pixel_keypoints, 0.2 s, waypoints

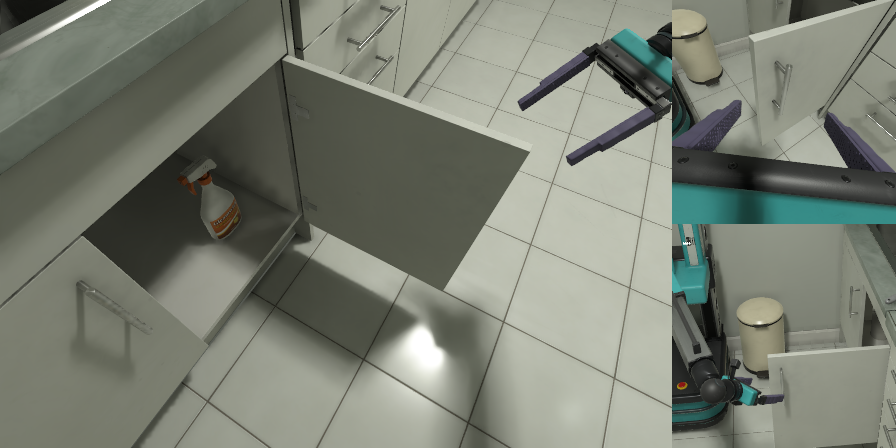R 360 -162 613, -75 53 39, -30 -80 52, 127. Camera 1055, 0 -54 -84

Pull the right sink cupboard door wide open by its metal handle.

done
